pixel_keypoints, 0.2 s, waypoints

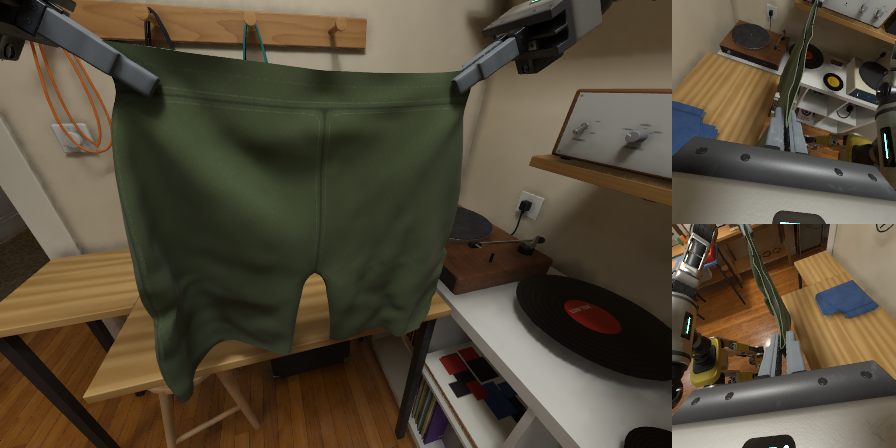R 158 -181 318, -81 55 20, -11 -48 87, 8. L -183 -136 236, 73 40 56, 38 44 -81, 4. Base. Head -14 29. Camera 1297, 0 -88 -48

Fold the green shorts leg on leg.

R696273590617361591608357573 L158248653324383609329375614 B500500500
